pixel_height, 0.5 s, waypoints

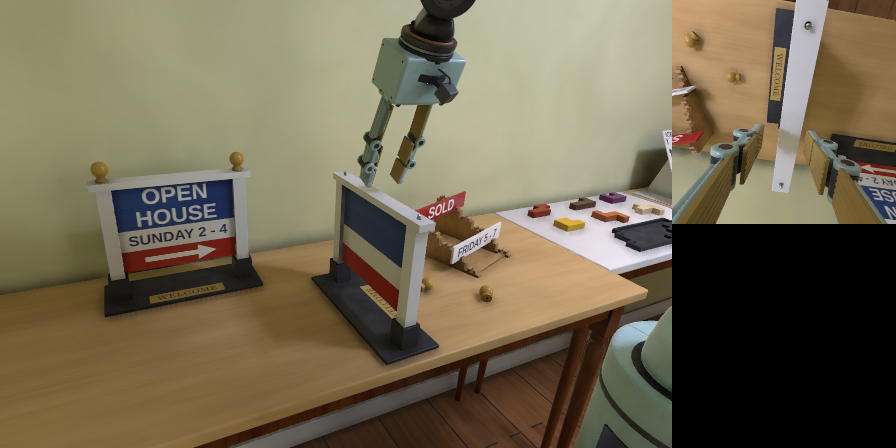R 103 245 834, -16 94 31, -89 -1 -45, 58. Base. Camera 566, 2 40 92, 100 -4 0

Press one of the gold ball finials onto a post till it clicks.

R433180295472520485500 B500500500
